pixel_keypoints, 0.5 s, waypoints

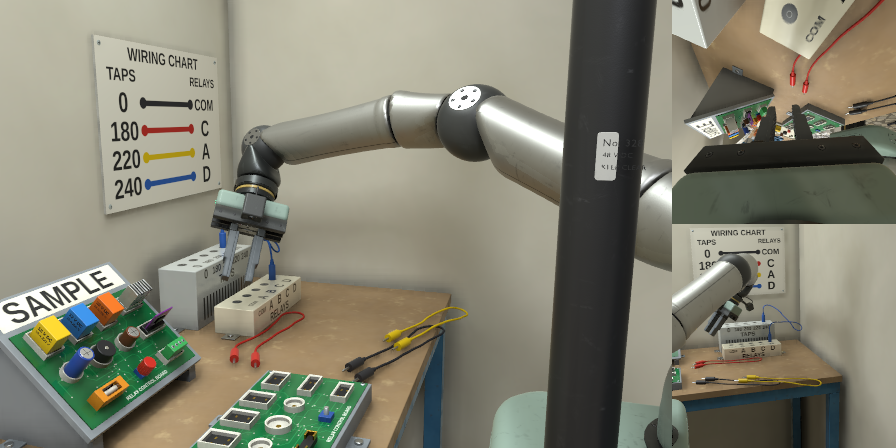R -145 74 880, -13 89 -44, 95 23 20, 22. Base. Camera 343, 0 -98 -18

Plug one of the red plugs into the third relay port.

R400544494384652485414650481 B500500500
